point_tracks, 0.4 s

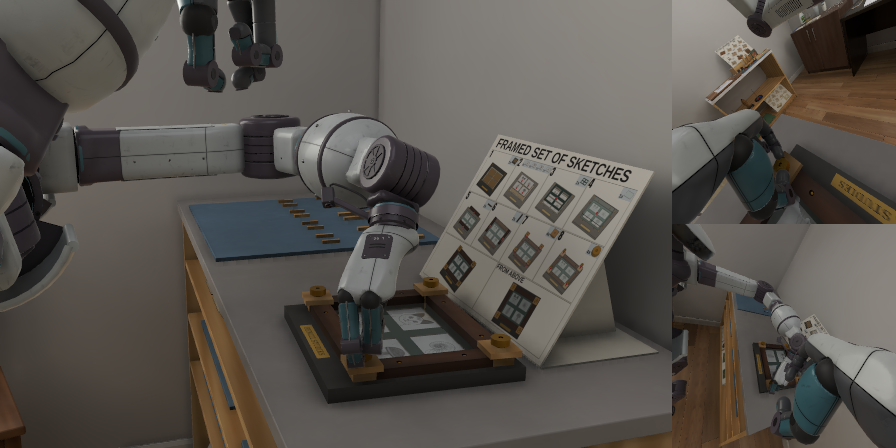R -96 -121 672, 0 97 24, 38 -22 90, 16, tips 24 32 133, 26 84 135, 8 55 93. L 36 171 914, 0 98 22, 24 -21 95, 8, tips 24 -38 132, 26 -77 135, 9 -56 79. Base. Camera 427, 0 -97 -24
0: (227.1, -46.3, 0.643)
1: (220.9, 92.7, 0.655)
2: (240.8, 90.4, 0.688)
3: (0.024, 0.032, 0.133)
4: (0.026, 0.084, 0.135)
5: (0.008, 0.055, 0.093)
10: (364.6, 267.3, 0.888)
11: (365.6, 355.1, 0.927)
12: (361.1, 363.7, 0.901)
13: (0.024, -0.038, 0.132)
14: (0.026, -0.077, 0.135)
15: (0.009, -0.056, 0.079)
base: (0.000, 0.000, 0.000)

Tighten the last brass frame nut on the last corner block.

0: (227.1, -46.5, 0.643)
1: (220.8, 92.6, 0.655)
2: (240.8, 90.3, 0.688)
5: (0.009, 0.055, 0.093)
10: (364.8, 268.8, 0.885)
11: (368.4, 359.0, 0.918)
12: (355.2, 362.3, 0.907)
13: (0.025, -0.044, 0.130)
14: (0.028, -0.069, 0.132)
15: (0.009, -0.055, 0.079)
